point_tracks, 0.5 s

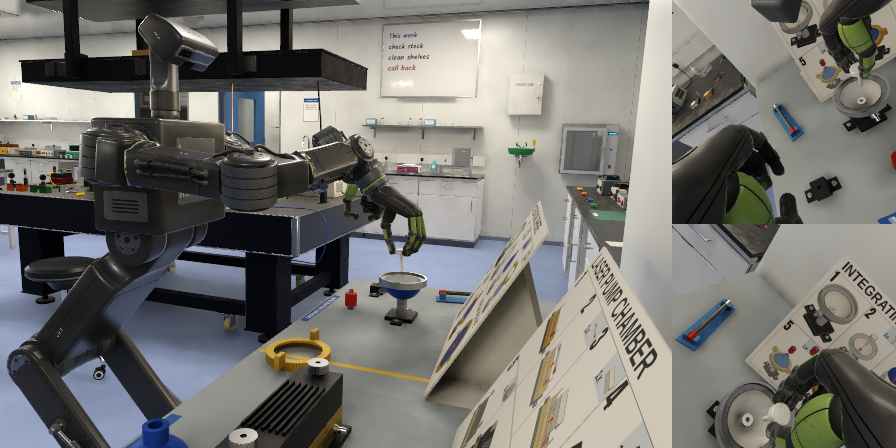R 139 52 1126, -2 99 16, 98 5 -19, 18, tips 14 29 125, 21 61 126, 5 62 125, -12 56 122, -28 58 109. L 68 -5 1317, -4 100 9, -96 -6 27, 11, tips 18 -28 106, 18 -65 108, 6 -43 74, -10 -40 66, -21 -39 60. Base. Camera 379, 2 -99 -16
0: (403.0, 190.9, 1.107)
1: (391.7, 247.0, 1.130)
2: (409.6, 248.1, 1.123)
3: (0.014, 0.029, 0.125)
4: (0.021, 0.061, 0.126)
5: (0.005, 0.062, 0.125)
6: (-0.012, 0.056, 0.122)
7: (-0.028, 0.058, 0.109)
10: (364.7, 172.1, 1.306)
11: (356.6, 220.5, 1.321)
12: (368.7, 221.2, 1.313)
13: (0.018, -0.028, 0.106)
14: (0.018, -0.065, 0.108)
15: (0.006, -0.043, 0.074)
16: (-0.010, -0.040, 0.066)
17: (-0.021, -0.039, 0.060)
base: (0.000, 0.000, 0.000)

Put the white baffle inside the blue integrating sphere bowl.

0: (404.4, 205.1, 1.118)
1: (396.7, 260.6, 1.139)
2: (408.0, 261.3, 1.135)
3: (0.015, 0.031, 0.124)
4: (0.021, 0.059, 0.125)
5: (0.004, 0.061, 0.125)
10: (365.4, 169.7, 1.336)
11: (358.0, 216.7, 1.359)
12: (369.7, 217.5, 1.350)
14: (0.017, -0.065, 0.107)
16: (-0.010, -0.040, 0.065)
